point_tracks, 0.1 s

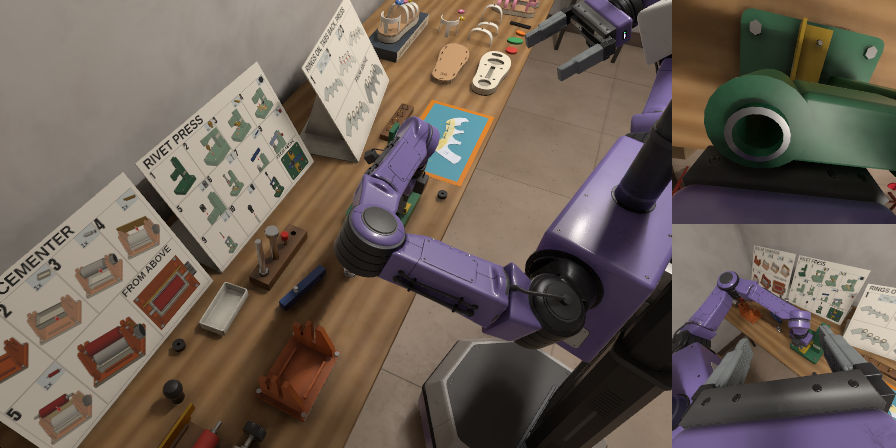R 376 -301 857, -86 48 19, -30 -76 58, 94. L 151 -44 1152, -7 62 78, 46 -68 57, 3. Base. Camera 1649, 0 -66 -75
0: (612.6, 15.1, 0.835)
1: (566.0, 71.8, 0.824)
2: (530.1, 36.1, 0.890)
10: (407.5, 169.0, 1.058)
11: (400.1, 201.5, 1.159)
12: (396.4, 207.9, 1.145)
base: (0.000, 0.000, 0.000)

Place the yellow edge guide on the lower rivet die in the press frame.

0: (612.6, 15.2, 0.835)
1: (566.0, 71.9, 0.824)
2: (530.2, 36.1, 0.890)
10: (407.3, 170.7, 1.062)
11: (399.6, 203.4, 1.162)
12: (396.4, 208.9, 1.150)
